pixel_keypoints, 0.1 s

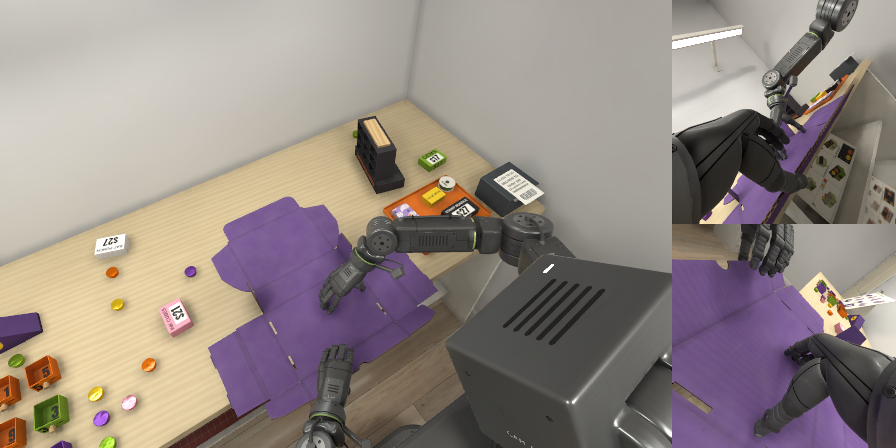R 24 184 939, -1 62 79, -83 43 -35, 81, tips 12 -12 102, 18 89 104, 2 92 104, -11 90 102, -24 88 86. L 21 293 804, 13 0 99, -14 99 1, 43, tips 15 -7 105, 18 -63 105, 3 -63 105, -10 -64 102, -23 -65 92. Base. Camera 865, -2 -62 -79

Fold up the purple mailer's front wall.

R510576507526598506492629507t502502501i500500500m502497503r500500500l500500500 L490711506498696505500664506t496487499m500501500r500501500l500500500 B500500500
